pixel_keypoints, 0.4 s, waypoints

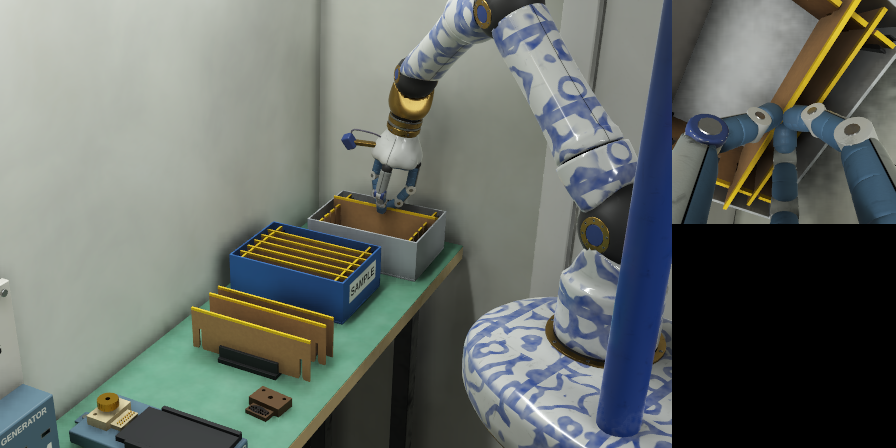R 88 -36 1754, -19 85 49, 41 -38 83, 0, tips 0 -10 146, 6 5 146, -6 4 146. Base. Camera 808, 2 -90 -43

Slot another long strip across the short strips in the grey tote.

R562389502544480501549472504t500498500i501501500m499500500 B500500500
